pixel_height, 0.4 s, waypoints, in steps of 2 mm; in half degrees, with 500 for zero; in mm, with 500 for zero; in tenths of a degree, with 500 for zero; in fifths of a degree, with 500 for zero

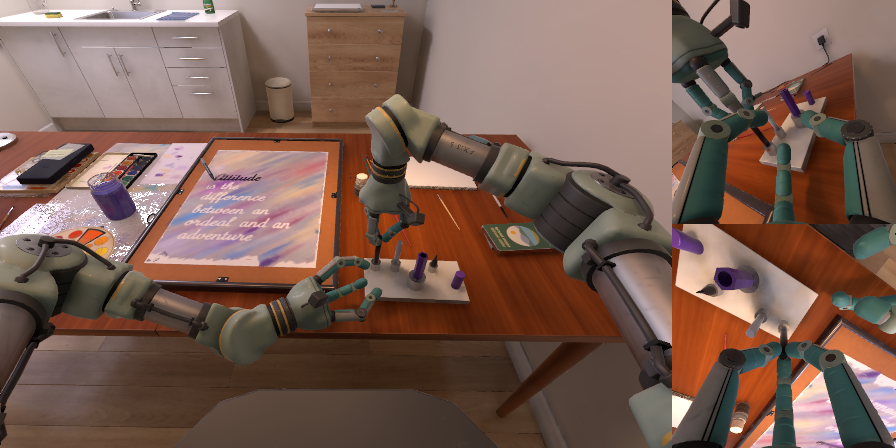R 91 441 449, 0 100 -1, -100 0 5, 7, tips 0 -12 146, 9 5 146, -10 6 146. L 56 462 349, 89 0 45, 45 0 -89, 44, tips 0 30 147, 26 -15 147, -26 -15 146. Base. Head 0 42. Camera 1311, 0 67 74, 100 0 0

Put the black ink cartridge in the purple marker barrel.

R389203480500500500493t500507497i492495495m510495495 L365280425t500500500i500500500m500500500 B500500500
